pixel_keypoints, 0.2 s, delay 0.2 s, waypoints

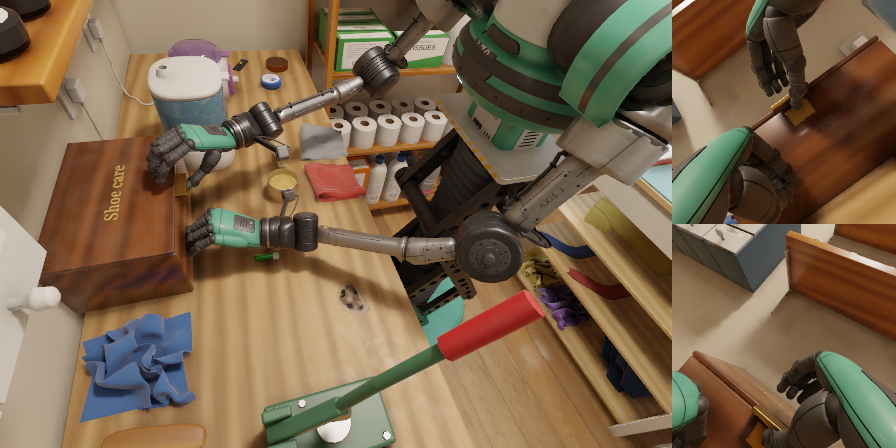R -301 -80 620, -65 76 7, -35 -22 -91, 43, tips 16 14 125, 21 72 125, 4 73 126, -13 73 122, -27 75 109. L -280 29 667, -85 39 34, 51 49 71, 0, tips 14 -40 121, 22 -50 125, 4 -46 122, -12 -48 120, -27 -53 110. Base. Camera 614, 10 -62 -78

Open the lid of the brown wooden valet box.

R375350483344434476322419493t499513498i500499500m500499500r500500500l500500500 L398490497358530500349523500t501499499i500501500m499492504r500497501 B500500500
